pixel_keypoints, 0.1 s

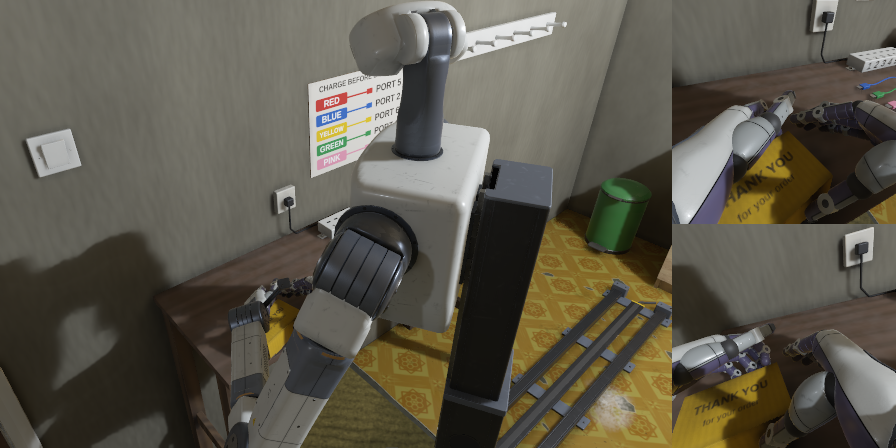R -118 210 1260, -79 59 16, -34 -64 69, 96, tips 9 -11 123, 21 101 126, 4 102 126, -13 104 121, -28 102 103. L -139 223 1254, 47 44 77, 58 51 -64, 0, tips 65 -96 80, 23 -84 105, 4 -84 111, -14 -78 106, -31 -67 91. Base. Camera 905, 0 -84 -54

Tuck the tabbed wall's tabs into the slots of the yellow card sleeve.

R489579499456641506446597495t512523505i500502499m500500500r500500500 L418609500448637500444629500t501501500i501508499m500500500r500499500l501503499 B500500500
